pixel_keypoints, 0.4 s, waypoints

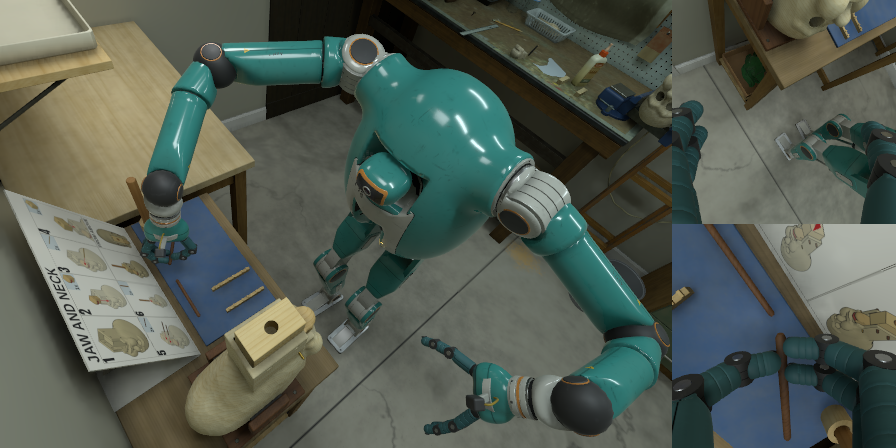R -406 85 856, -27 66 70, -95 -5 -32, 2, tips 0 -11 129, 12 8 130, -12 8 131. L 178 297 650, -69 19 70, -1 -97 26, 126, tips 0 75 145, 12 -74 147, -12 -74 147. Base. Camera 1620, 20 -56 -80

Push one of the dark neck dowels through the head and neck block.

R336496474341549469335547475t500508496i500494497m500494497 L659750500 B500500500
